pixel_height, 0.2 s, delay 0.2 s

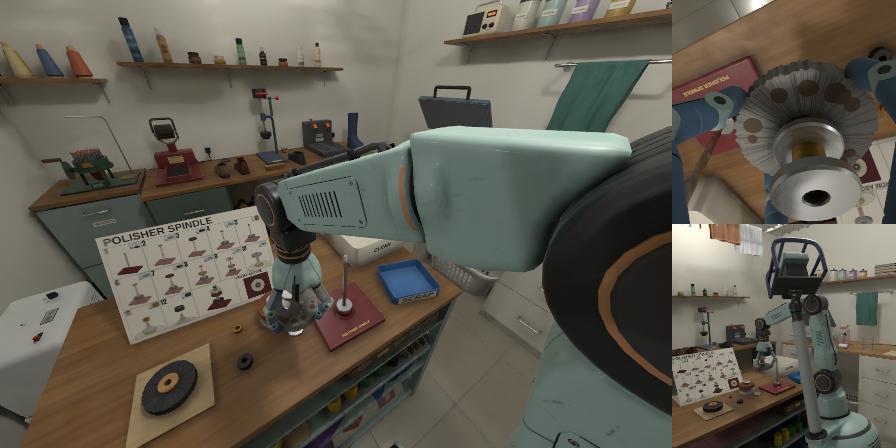R -73 408 305, 1 100 -1, -92 1 38, 88, tips 0 -37 145, 56 21 147, -55 21 147. Base. Camera 613, 0 54 84, 100 0 0

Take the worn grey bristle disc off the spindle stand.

R293342116500485500485t500517495i444482484m556482483 B500500500
